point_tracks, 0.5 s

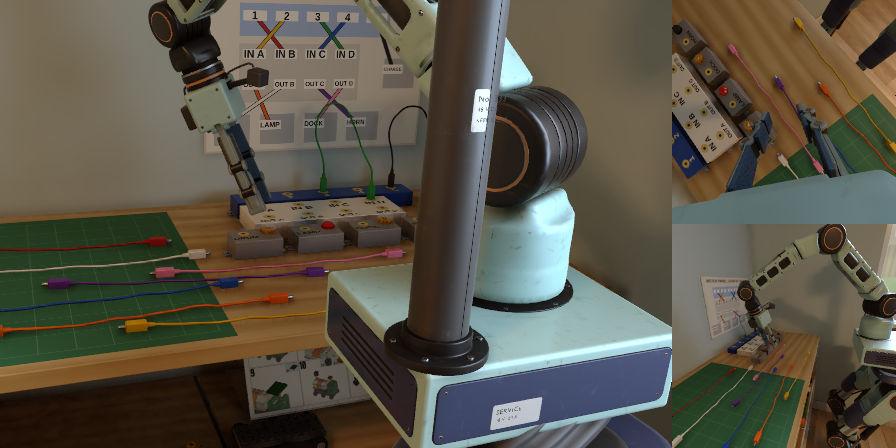R -123 -46 1212, 36 88 29, -5 33 -94, 46. Base. Camera 501, 6 -94 -34
0: (223.7, 121.4, 1.177)
1: (258.2, 187.0, 1.243)
2: (252.0, 199.7, 1.181)
base: (0.000, 0.000, 0.000)

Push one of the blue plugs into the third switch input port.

0: (174.0, 157.2, 1.137)
1: (222.8, 210.4, 1.216)
2: (227.3, 224.8, 1.156)
